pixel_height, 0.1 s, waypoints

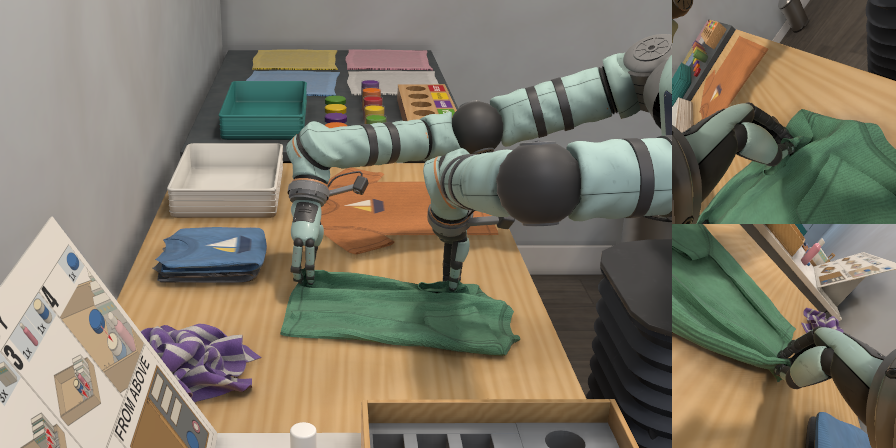R -43 633 1264, -1 100 -6, -21 -6 -98, 0, tips 13 40 101, 19 47 105, 3 46 104. L 181 632 1231, -2 98 -20, -9 -20 -97, 0, tips 12 -38 102, 17 -48 105, 4 -47 103. Base. Camera 662, 0 40 92, 100 0 0

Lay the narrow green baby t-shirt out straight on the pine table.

R307275028t504524485i497479489m501491495 L451272046t505475485i500521490m501508496 B500500500
